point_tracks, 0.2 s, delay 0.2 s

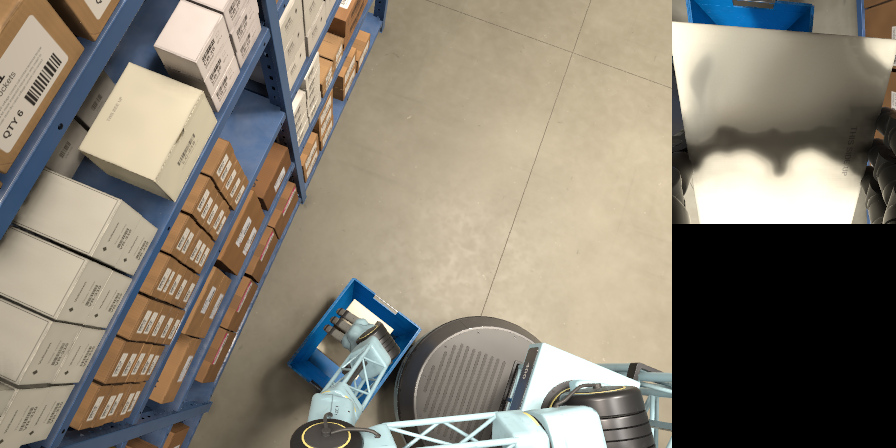R 60 335 1562, -15 14 98, -77 -64 -2, 144, tips 0 -83 178, 30 84 179, 0 84 180, -30 84 180. Camera 2203, 1 -26 -97
0: (363.9, 340.6, 1.445)
1: (377.1, 355.3, 1.564)
2: (333.9, 320.0, 1.560)
3: (0.000, -0.083, 0.178)
4: (0.030, 0.084, 0.179)
5: (0.000, 0.084, 0.180)
6: (-0.030, 0.084, 0.180)

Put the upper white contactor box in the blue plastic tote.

0: (363.1, 341.2, 1.484)
1: (374.1, 354.0, 1.603)
2: (335.8, 322.6, 1.599)
3: (0.000, -0.059, 0.182)
4: (0.030, 0.071, 0.182)
5: (0.000, 0.072, 0.183)
6: (-0.030, 0.073, 0.183)
